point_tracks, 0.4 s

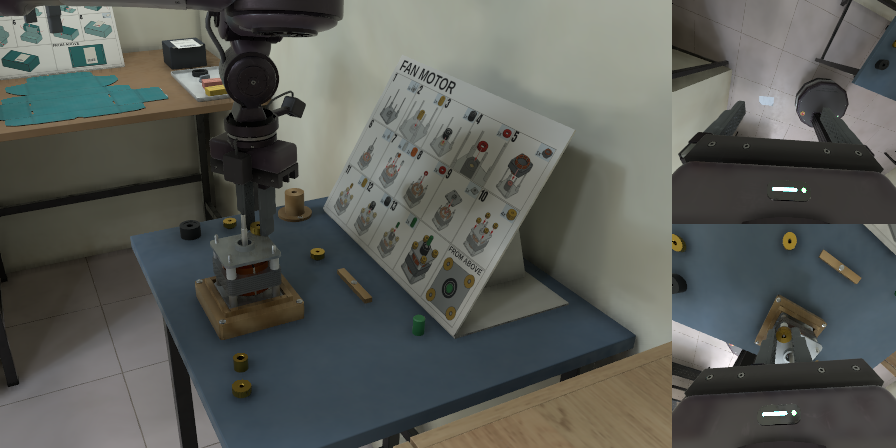R -108 -1 954, 0 89 46, 86 23 -45, 21. L -515 -357 1214, 0 89 45, 66 34 -67, 110. Base. Camera 546, 0 -89 -46
0: (251.5, 140.1, 0.899)
1: (244.5, 218.8, 0.963)
2: (268.8, 225.7, 0.945)
10: (27.6, -53.9, 1.159)
11: (55.5, 25.1, 1.170)
12: (28.1, 14.3, 1.258)
base: (0.000, 0.000, 0.000)

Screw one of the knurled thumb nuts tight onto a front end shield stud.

0: (251.7, 139.8, 0.899)
1: (251.0, 220.2, 0.959)
2: (262.3, 223.8, 0.949)
10: (27.4, -53.9, 1.159)
11: (55.4, 25.1, 1.170)
12: (28.0, 14.4, 1.257)
